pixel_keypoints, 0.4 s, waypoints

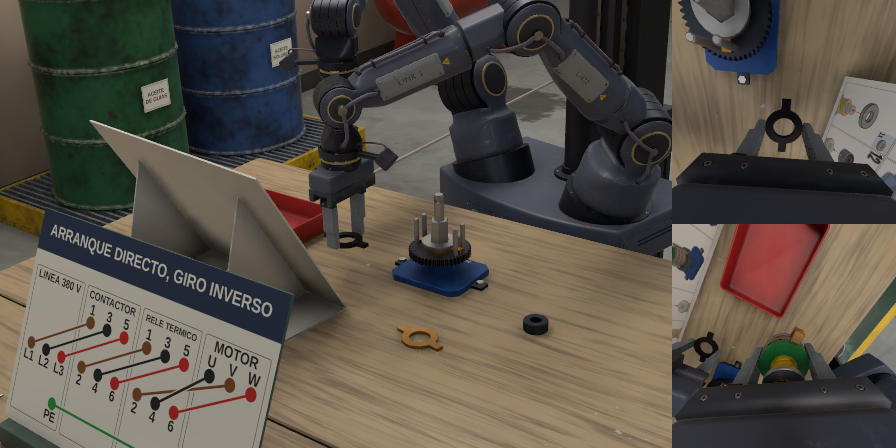R 11 -143 1781, 6 91 41, 13 -41 90, 57. L 16 16 1649, 6 91 41, -64 35 -68, 53. Base. Camera 759, -6 -91 -41

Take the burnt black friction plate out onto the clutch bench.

R501276500502385503508366497 L506460514498570516522549512 B500500500
